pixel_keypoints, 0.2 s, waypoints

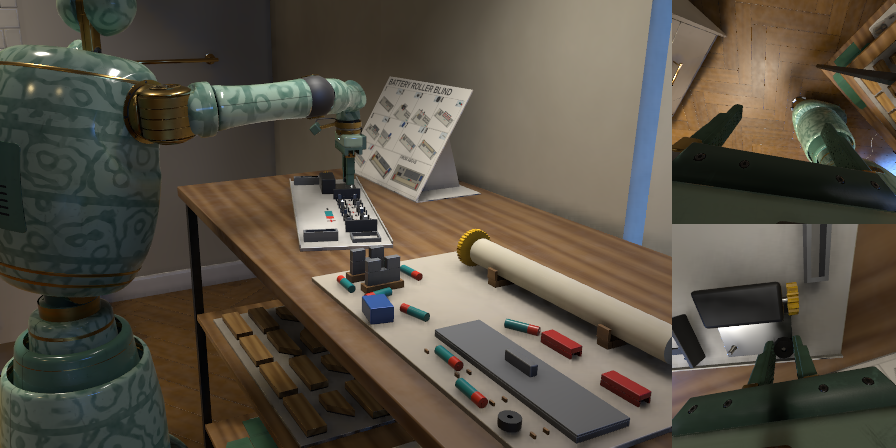R 33 -119 1773, 1 95 30, -23 -29 93, 24. L -679 -247 1871, 1 95 30, 81 17 -56, 110. Base. Camera 442, -1 -95 -30

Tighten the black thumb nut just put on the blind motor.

R511363500511432506512429494 L251300500 B500500500
